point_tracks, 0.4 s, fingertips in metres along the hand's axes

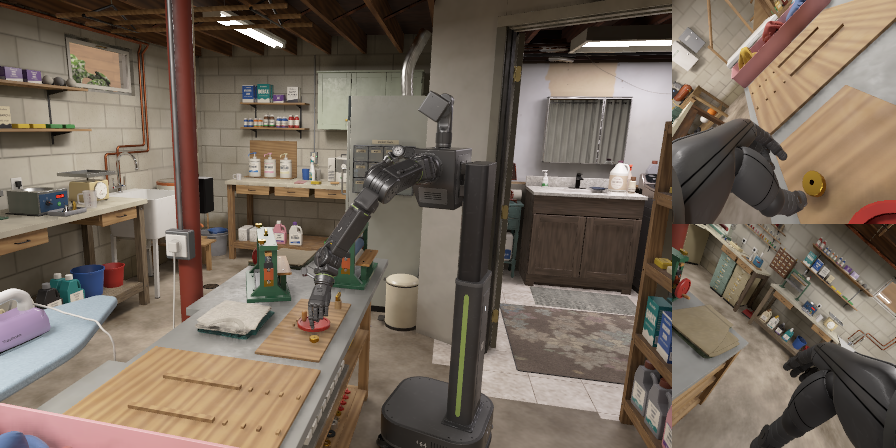R 210 -237 2544, -20 97 15, -97 -22 12, 80, tips 13 -7 104, 17 86 105, 3 85 105, -11 86 102, -23 85 87. L -65 304 1446, -2 98 20, 24 -19 95, 26, tips 12 -13 104, 12 -66 106, 5 -37 62, -9 -34 56, -18 -33 50. Base. Camera 667, 2 -98 -20
0: (378.3, 157.6, 2.525)
1: (382.6, 181.4, 2.538)
2: (364.6, 177.5, 2.550)
3 thumb: (0.013, -0.007, 0.104)
4 index: (0.017, 0.086, 0.105)
5 middle: (0.003, 0.085, 0.105)
6 ring: (-0.011, 0.086, 0.102)
7 little: (-0.023, 0.085, 0.087)
10: (314.5, 284.3, 1.422)
11: (316.2, 318.5, 1.468)
12: (312.0, 324.3, 1.424)
13 thumb: (0.012, -0.013, 0.104)
14 index: (0.012, -0.066, 0.106)
15 middle: (0.005, -0.037, 0.062)
16 ring: (-0.009, -0.034, 0.056)
17 little: (-0.018, -0.033, 0.050)
base: (0.000, 0.000, 0.000)

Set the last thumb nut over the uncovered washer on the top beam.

0: (378.3, 157.6, 2.526)
1: (382.7, 181.4, 2.537)
2: (364.6, 177.5, 2.550)
3 thumb: (0.013, -0.008, 0.104)
5 middle: (0.003, 0.086, 0.105)
6 ring: (-0.011, 0.087, 0.102)
10: (313.8, 295.8, 1.433)
11: (315.5, 329.3, 1.479)
12: (311.3, 335.4, 1.435)
14 index: (0.012, -0.065, 0.106)
